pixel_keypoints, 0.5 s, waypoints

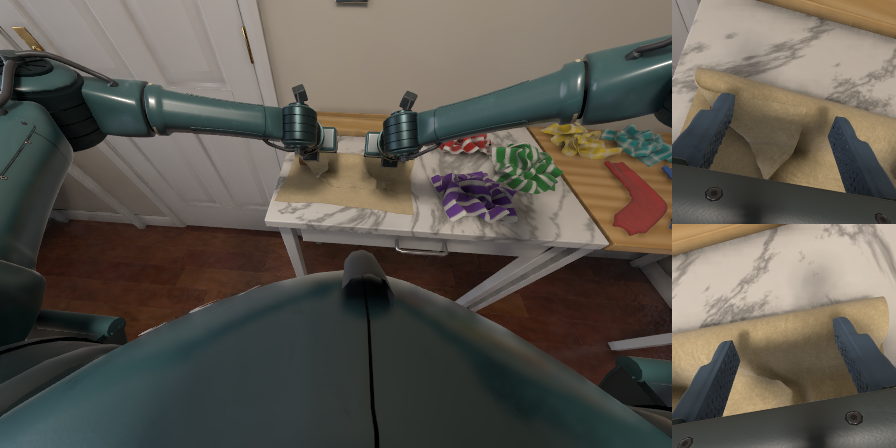R 125 -184 580, 6 -17 98, 100 8 -5, 74. L -45 -202 589, 9 -18 98, 100 6 -8, 74. Base. Head 6 54. Camera 1290, 0 -58 -81

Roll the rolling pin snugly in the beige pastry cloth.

R552370578527379560564382561 L478363577504375561468373560 B500500500 E500500
